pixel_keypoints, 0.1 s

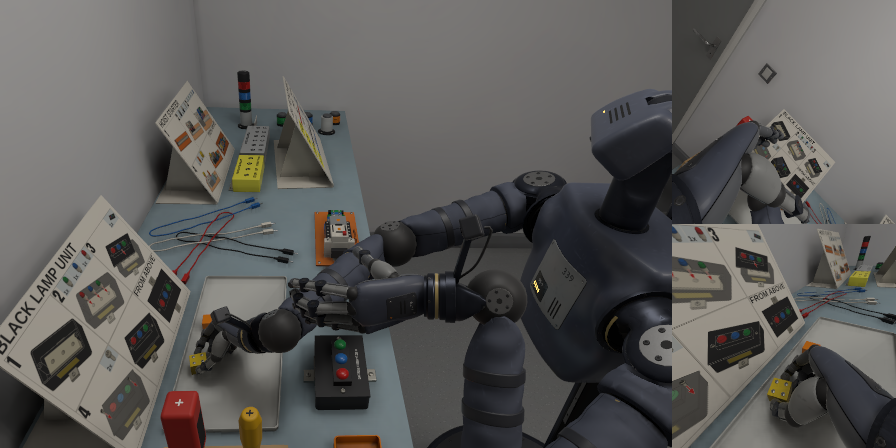R -266 265 910, -64 74 22, -34 -53 78, 17, tips 15 25 124, 15 70 125, 6 44 75, -10 40 66, -22 39 60. L -8 64 650, -67 -28 69, 74 -37 57, 96, tips 15 12 123, 21 -106 124, 4 -106 125, -13 -107 122, -28 -104 102. Base. Camera 753, 5 -84 -54

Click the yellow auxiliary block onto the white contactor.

R400636500365708503363691497t500502500i501498500m500499500r500500500l500500500 L557617500 B500500500
